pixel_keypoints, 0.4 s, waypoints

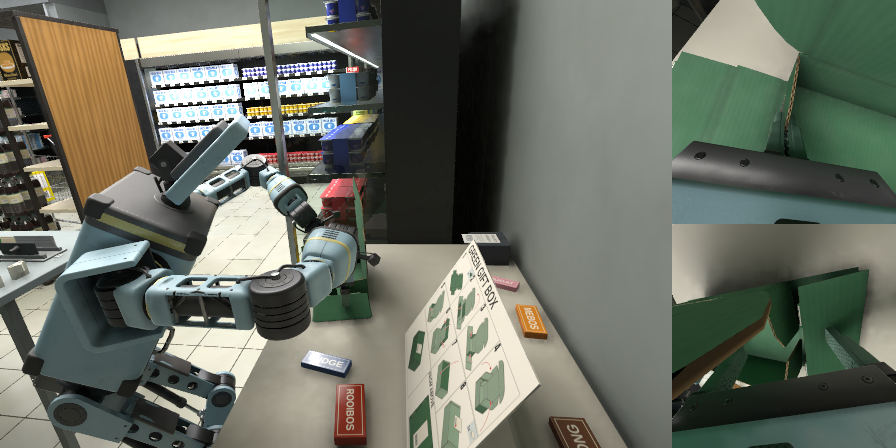R 21 173 1055, 3 66 75, 10 74 -66, 110. L 19 117 1298, 61 71 34, 11 35 -93, 3. Base. Camera 604, -7 -93 -35

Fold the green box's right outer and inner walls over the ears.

R505547502505571491509618479 L483516502505553505504551497 B500500500
